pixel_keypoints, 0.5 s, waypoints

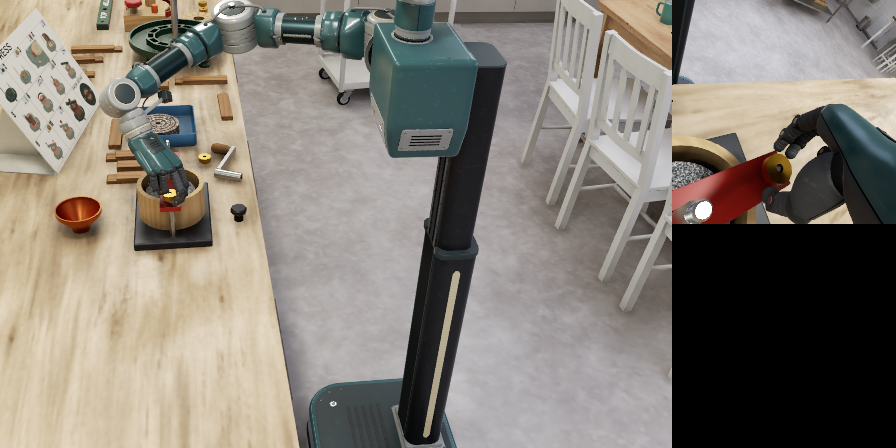R -355 -64 1636, -2 82 57, 78 38 -51, 39, tips 15 20 124, 24 73 126, 6 74 125, -10 41 66, -21 39 59. Base. Camera 1959, 6 -81 -58

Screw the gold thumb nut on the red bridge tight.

R328381498320457484347448516t500499501m500500500r500500500l500500500 B500500500
